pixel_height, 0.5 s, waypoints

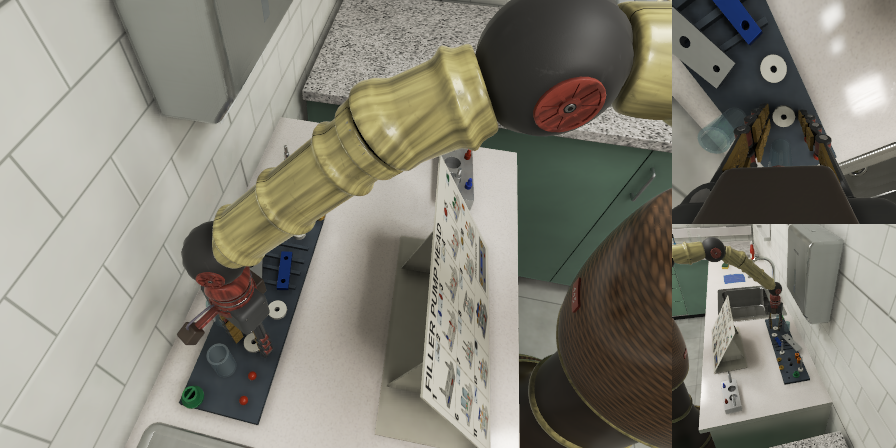R -157 743 295, 0 100 -1, 78 -1 -63, 47. Base. Camera 779, -1 81 59, 100 1 0

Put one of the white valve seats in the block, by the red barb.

R252337036500500500483
